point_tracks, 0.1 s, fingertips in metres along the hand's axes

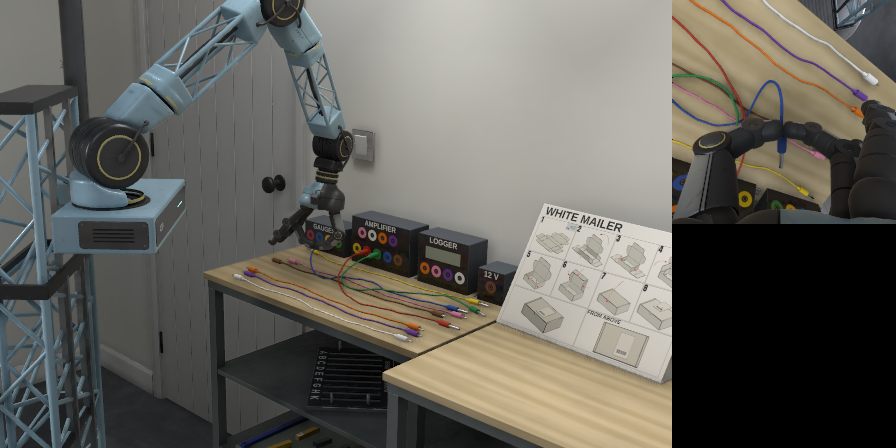R -57 62 2322, -18 98 13, -94 -21 26, 0, tips 0 -12 158, 30 106 170, 0 8 160, -30 108 170. Base. Camera 757, 1 -97 -26
0: (321.3, 202.1, 2.306)
1: (316.9, 247.5, 2.320)
2: (309.8, 245.8, 2.325)
3 thumb: (0.000, -0.012, 0.158)
4 index: (0.030, 0.106, 0.170)
5 middle: (0.000, 0.008, 0.160)
6 ring: (-0.030, 0.108, 0.170)
base: (0.000, 0.000, 0.000)

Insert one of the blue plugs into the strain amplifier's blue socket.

0: (339.3, 204.8, 2.279)
1: (332.6, 250.1, 2.297)
2: (326.4, 247.9, 2.307)
3 thumb: (0.000, -0.001, 0.151)
4 index: (0.030, 0.103, 0.172)
5 middle: (0.000, -0.009, 0.149)
6 ring: (-0.030, 0.113, 0.167)
